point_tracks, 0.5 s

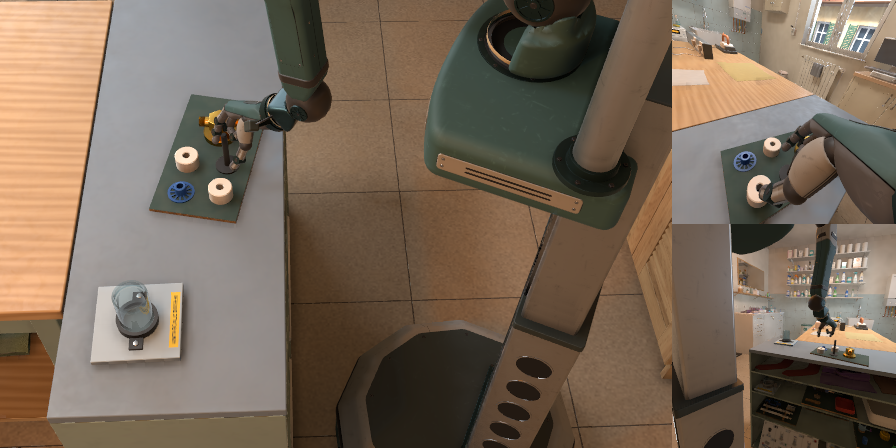R -202 -135 1573, -42 71 56, -52 -70 49, 38, tips 15 10 125, 15 83 125, 6 44 75. Base. Camera 2120, 2 -59 -81
0: (248.7, 97.3, 1.506)
1: (232.2, 159.8, 1.559)
2: (217.7, 139.1, 1.588)
3: (0.015, 0.010, 0.125)
4: (0.015, 0.083, 0.125)
5: (0.006, 0.044, 0.075)
base: (0.000, 0.000, 0.000)

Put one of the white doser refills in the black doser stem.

0: (245.3, 122.8, 1.554)
1: (229.6, 182.8, 1.607)
2: (215.3, 162.4, 1.635)
4: (0.015, 0.084, 0.125)
